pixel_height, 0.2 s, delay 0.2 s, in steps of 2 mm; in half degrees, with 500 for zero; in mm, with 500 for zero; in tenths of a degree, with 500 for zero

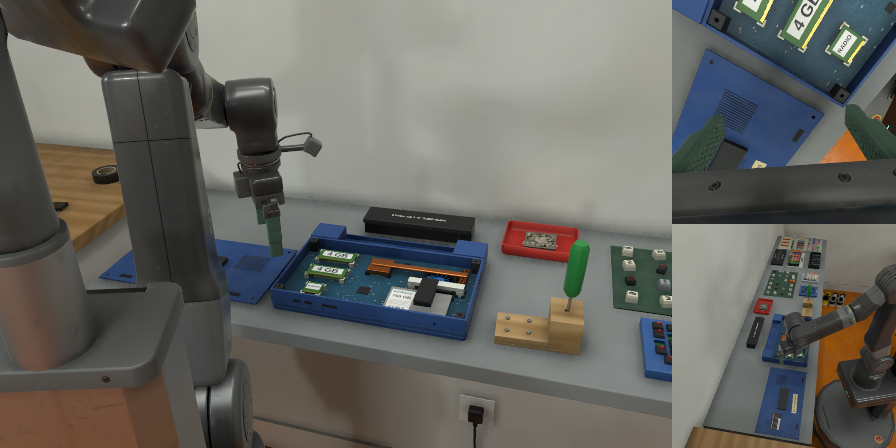R -140 514 940, 1 100 -1, 27 -1 -96, 110. Base. Camera 1438, -3 47 88, 100 5 0

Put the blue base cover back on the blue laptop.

R220223461500541501500 B500500500
